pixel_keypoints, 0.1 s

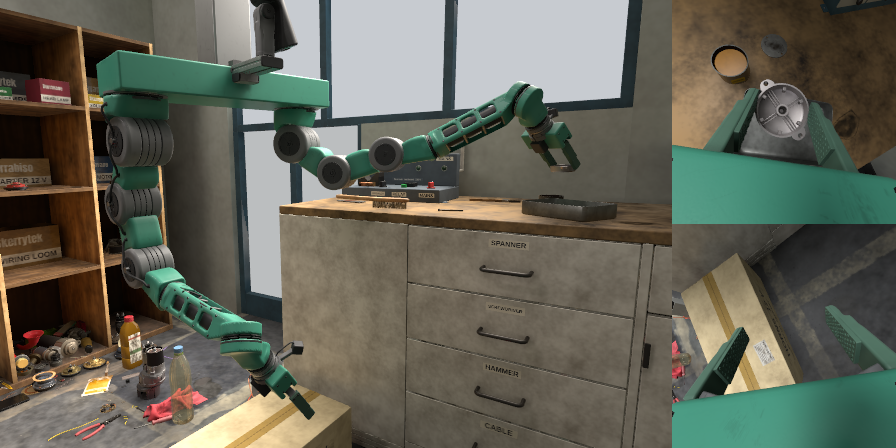R -99 415 1002, 40 74 54, 65 20 -74, 104. L 644 -165 1197, 66 64 39, 40 14 -90, 63. Base. Camera 988, -1 -99 -15

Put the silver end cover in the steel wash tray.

R432719500442742500472781500 L705366500737413505714412496 B515504497
